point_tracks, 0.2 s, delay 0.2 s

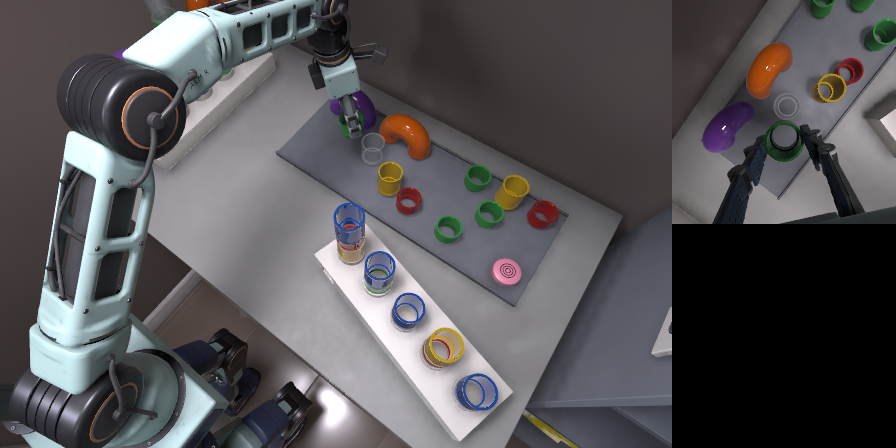R 32 -229 852, 20 39 90, 25 87 -43, 54. Base. Camera 827, -5 -43 -90
0: (339.3, 77.9, 0.744)
1: (345.5, 105.0, 0.868)
2: (354.4, 130.6, 0.837)
base: (0.000, 0.000, 0.000)

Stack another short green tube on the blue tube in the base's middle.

0: (356.4, 105.6, 0.682)
1: (361.6, 132.6, 0.804)
2: (368.8, 159.1, 0.774)
